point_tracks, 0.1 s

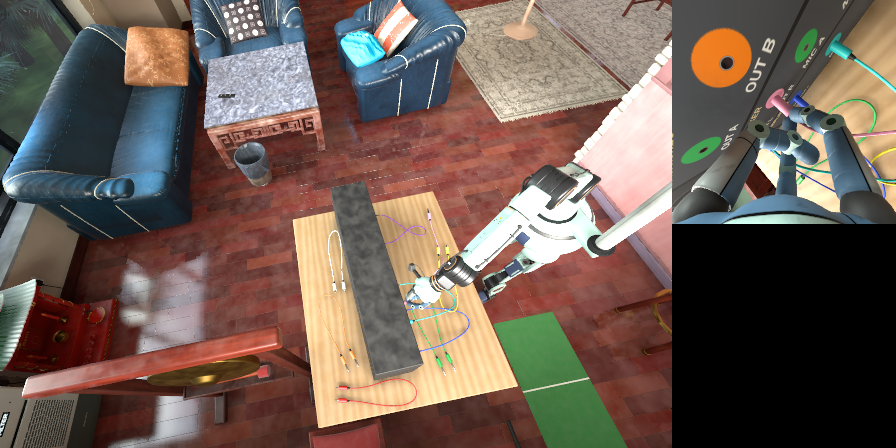R 258 280 1094, -48 54 69, 85 11 51, 21, tips 0 28 101, 6 12 147, -7 12 147. Base. Camera 1254, -9 -51 -86
0: (428.7, 286.8, 1.012)
1: (401.5, 299.8, 1.084)
2: (409.8, 299.7, 1.105)
3: (0.000, 0.028, 0.101)
4: (0.006, 0.012, 0.147)
5: (-0.007, 0.012, 0.147)
base: (0.000, 0.000, 0.000)

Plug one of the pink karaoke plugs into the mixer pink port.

0: (426.6, 287.4, 1.013)
1: (399.7, 300.4, 1.085)
2: (407.3, 300.3, 1.104)
4: (-0.011, 0.002, 0.136)
5: (0.011, 0.002, 0.136)
